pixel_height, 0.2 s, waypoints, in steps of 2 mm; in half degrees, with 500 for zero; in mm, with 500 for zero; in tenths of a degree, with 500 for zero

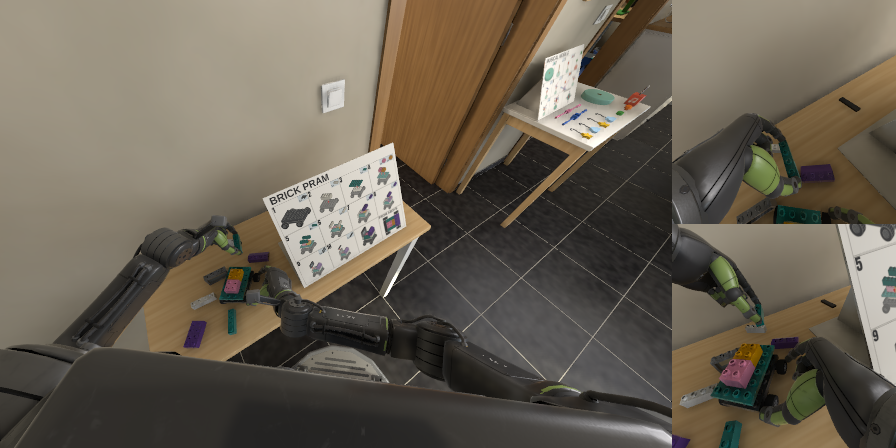R -231 638 243, -74 67 5, 8 1 100, 55, tips 21 -2 124, 14 93 125, 6 44 73, -10 41 65, -22 40 59. L -297 564 352, 33 94 13, 41 -1 -91, 39, tips 15 -10 124, 16 -82 126, 7 -45 63, -10 -43 56, -22 -42 51. Base. Camera 1425, 0 80 59, 100 0 0

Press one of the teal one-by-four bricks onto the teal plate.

R256285391501500499485t494504500i500498500m500500499r500500499l500500500 L233246439503518501485t501481498i501519498m500500500r500500500l501500500 B500500500
